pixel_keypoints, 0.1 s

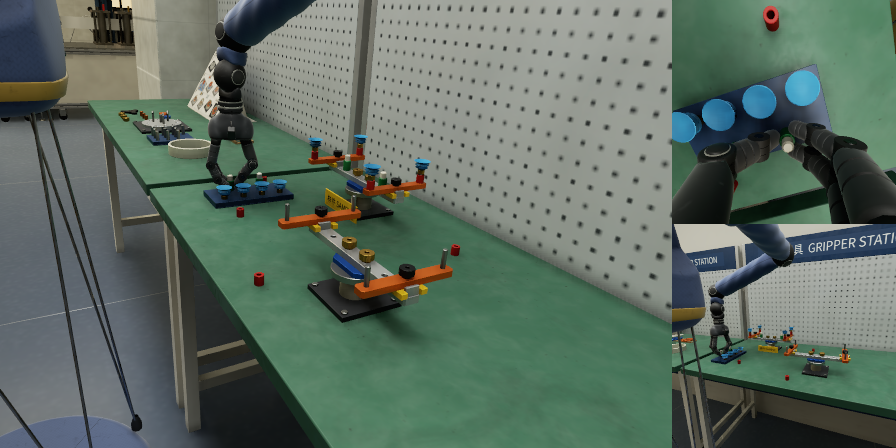R -271 -114 1295, -6 92 38, -99 0 -17, 8, tips 0 -16 176, 15 15 178, -15 15 178. Base. Camera 446, 6 -92 -38

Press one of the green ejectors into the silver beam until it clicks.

R395352492400422492392421493t500506498i500496499m500495498 B500500500
